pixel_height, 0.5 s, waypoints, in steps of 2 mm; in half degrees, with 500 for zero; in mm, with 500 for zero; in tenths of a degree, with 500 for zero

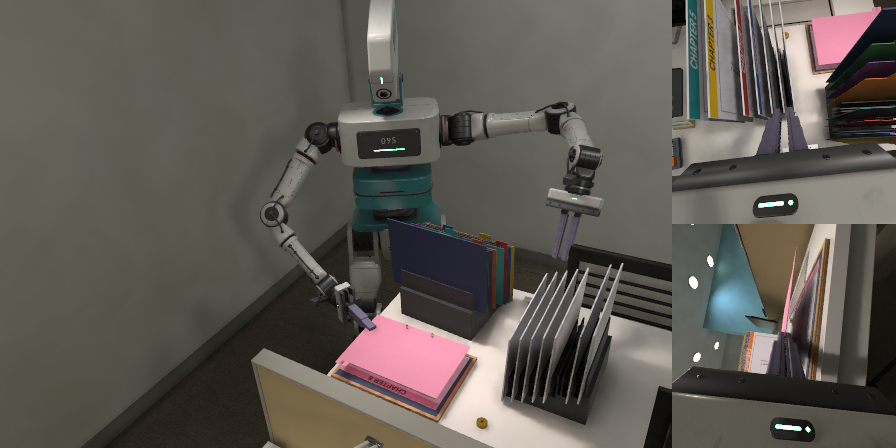R -14 1088 1269, 50 0 -86, 0 100 0, 0. L 502 866 1238, -30 88 -37, -83 -5 56, 11. Base. Camera 1891, -5 50 87, 99 11 0

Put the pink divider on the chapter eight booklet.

R371331394498500507499 L555275483 B500500500
